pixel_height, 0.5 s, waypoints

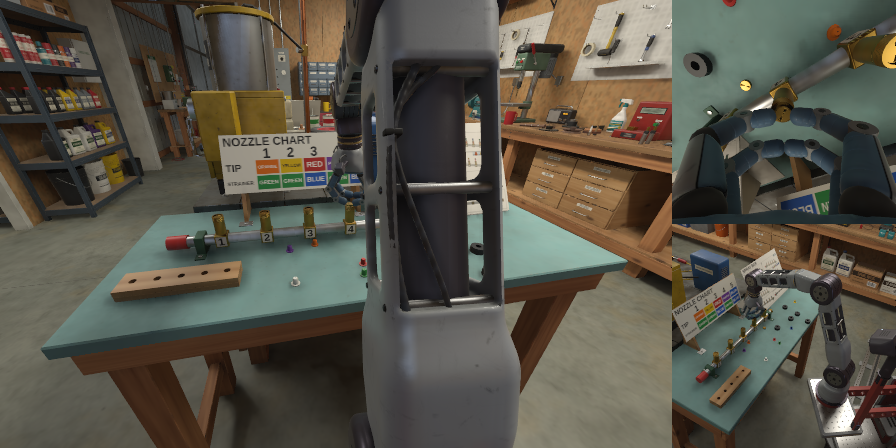R 42 271 649, 5 100 8, -95 3 32, 13, tips 18 -15 131, 18 14 130, -18 7 127, -18 -7 127. Base. Head -47 27. Camera 366, 0 46 89, 100 0 0

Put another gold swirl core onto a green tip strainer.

R351201095499500500502t500499500i500501500m500501500r500499500 B500500500
